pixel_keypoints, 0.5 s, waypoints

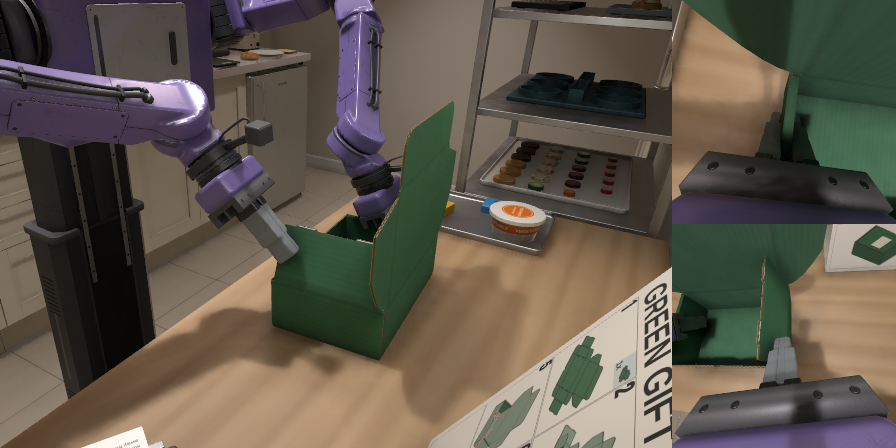R -66 33 665, 61 78 16, -28 40 -87, 0. L 115 51 873, 40 89 21, -47 39 -79, 14. Base. Camera 443, 4 -90 -43

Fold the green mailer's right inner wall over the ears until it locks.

R369439452444530478441541477 L537453502563552508568542498 B500500500
